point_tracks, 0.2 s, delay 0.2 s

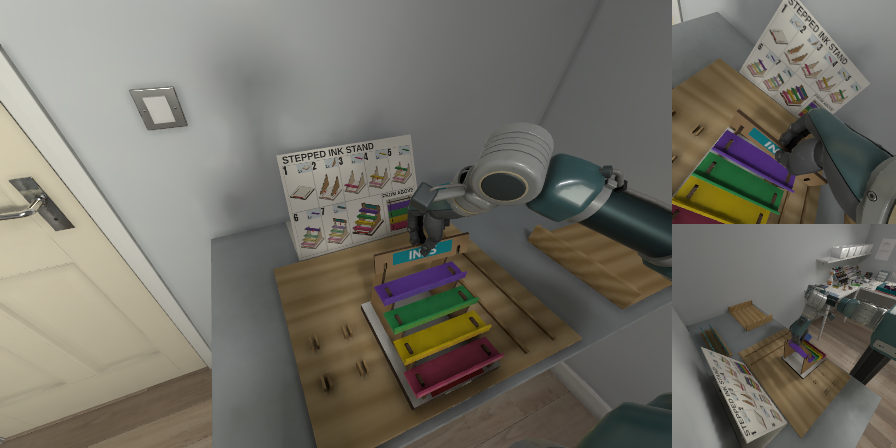R 162 44 481, 7 83 56, -35 -51 79, 0, tips 15 40 123, 19 56 126, 4 54 125, -9 41 57, -21 38 54. Base. Head -21 40. Camera 562, 0 -77 -64
0: (430.2, 189.1, 0.414)
1: (424.4, 249.8, 0.473)
2: (417.8, 243.6, 0.488)
3: (0.015, 0.040, 0.123)
4: (0.019, 0.056, 0.126)
5: (0.004, 0.054, 0.125)
6: (-0.009, 0.041, 0.057)
7: (-0.021, 0.038, 0.054)
base: (0.000, 0.000, 0.000)
head: (-0.366, 0.692)

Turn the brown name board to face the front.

0: (430.9, 184.6, 0.413)
1: (419.9, 241.5, 0.484)
2: (413.8, 234.7, 0.498)
3: (0.020, 0.072, 0.107)
4: (0.020, 0.036, 0.117)
5: (0.005, 0.039, 0.116)
6: (-0.010, 0.041, 0.057)
7: (-0.019, 0.039, 0.054)
head: (-0.364, 0.693)
